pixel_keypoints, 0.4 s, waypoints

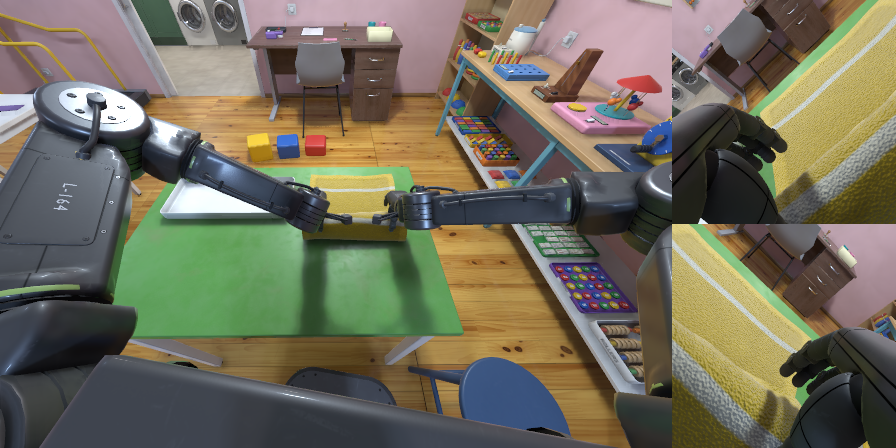R 149 -24 624, 0 49 87, 0 -87 49, 70, tips 13 -2 104, 18 80 106, 3 80 105, -11 81 102, -23 81 89. L -41 -23 622, 0 49 87, 0 87 -49, 70, tips 13 2 104, 17 -81 105, 3 -81 105, -10 -81 103, -23 -82 89. Base. Head 8 52. Camera 546, 0 -62 -78

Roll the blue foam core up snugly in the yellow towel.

R560466545551518551548480535t500506500i500495500m500494500r501493500l500496502 L482466545485517552486481534t500492500i500507500m500506500r500505500l500502501 B500500500
